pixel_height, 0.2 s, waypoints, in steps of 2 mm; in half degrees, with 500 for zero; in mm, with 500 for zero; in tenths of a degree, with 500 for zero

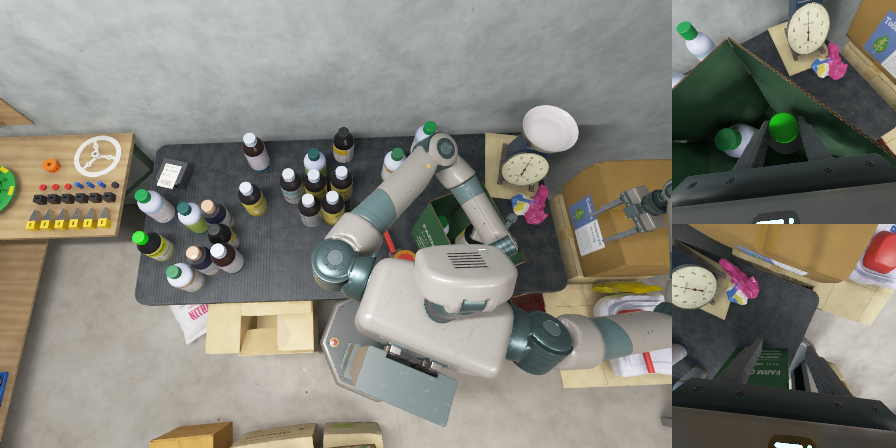R 849 1123 373, -17 98 -4, 21 0 -98, 80. L 516 1242 402, 19 85 48, 93 0 -37, 49. Base. Camera 2279, -2 95 32, 100 2 0

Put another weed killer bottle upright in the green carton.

R601225578 L477234487500500500490 B500500500
